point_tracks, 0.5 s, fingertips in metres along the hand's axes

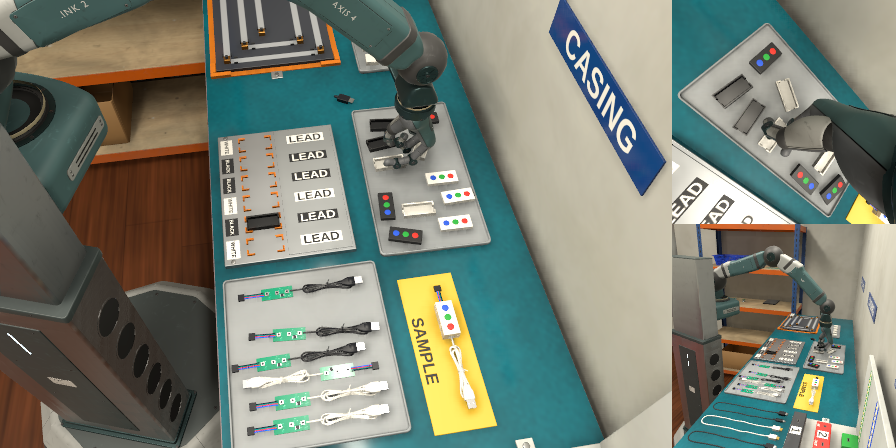R 92 -118 1063, -59 53 61, 80 24 56, 0, tips 53 60 109, 20 42 63, 5 46 118. Base. Camera 846, -1 -57 -82
0: (431.6, 114.7, 0.990)
1: (381.7, 156.0, 1.057)
2: (390.0, 159.3, 1.068)
3 thumb: (0.053, 0.060, 0.109)
4 index: (0.020, 0.042, 0.063)
5 middle: (0.005, 0.046, 0.118)
base: (0.000, 0.000, 0.000)

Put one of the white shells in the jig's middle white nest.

0: (427.5, 120.4, 1.003)
1: (378.4, 160.9, 1.070)
2: (386.7, 164.2, 1.081)
3 thumb: (0.054, 0.057, 0.110)
4 index: (0.020, 0.042, 0.064)
